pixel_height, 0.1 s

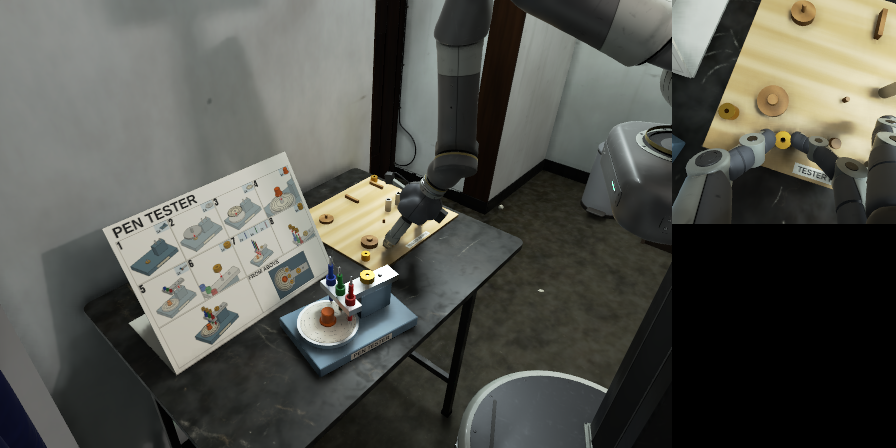R 138 703 967, -40 89 22, 49 0 87, 16, tips 0 -22 176, 30 112 167, 0 17 177, -30 112 167. Base. Camera 745, 0 57 82, 100 1 0

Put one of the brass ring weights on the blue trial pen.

R393226070501499500485t500507498i500497502m500490497r500497502 B500500500
